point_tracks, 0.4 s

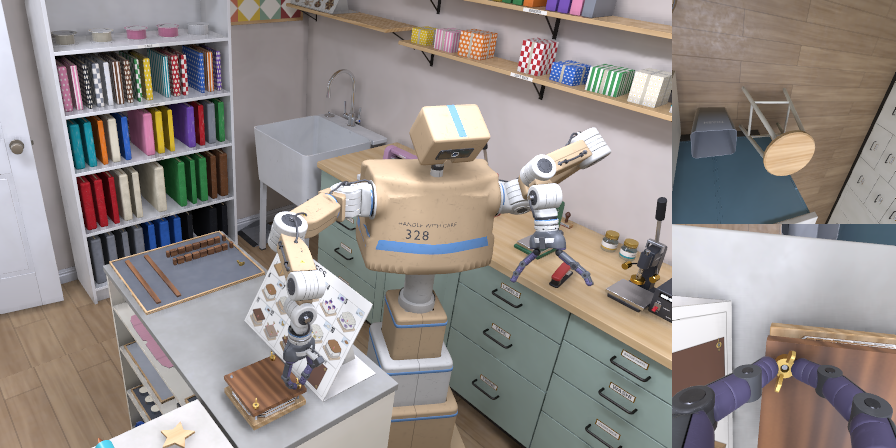R -98 416 1520, -5 88 48, -76 28 -59, 9, tips 0 -12 146, 0 13 147. L 563 162 1525, 9 99 8, 75 -1 -67, 126, tips 0 101 127, 0 -100 130. Base. Camera 2031, 5 -88 -48
0: (298.4, 345.8, 1.463)
1: (301.8, 378.8, 1.529)
2: (293.1, 383.6, 1.512)
3: (0.000, -0.012, 0.146)
4: (0.000, 0.013, 0.147)
10: (546.3, 239.4, 1.515)
11: (577.2, 286.3, 1.476)
12: (522.2, 282.9, 1.573)
13: (0.000, 0.101, 0.127)
14: (0.000, -0.100, 0.130)
base: (0.000, 0.000, 0.000)

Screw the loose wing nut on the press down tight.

0: (298.4, 340.8, 1.455)
1: (302.8, 373.6, 1.523)
2: (292.1, 379.4, 1.503)
3: (0.000, -0.017, 0.146)
4: (0.000, 0.017, 0.146)
10: (546.2, 239.4, 1.515)
11: (577.2, 286.2, 1.476)
12: (522.2, 282.9, 1.573)
13: (0.000, 0.101, 0.126)
14: (0.000, -0.102, 0.129)
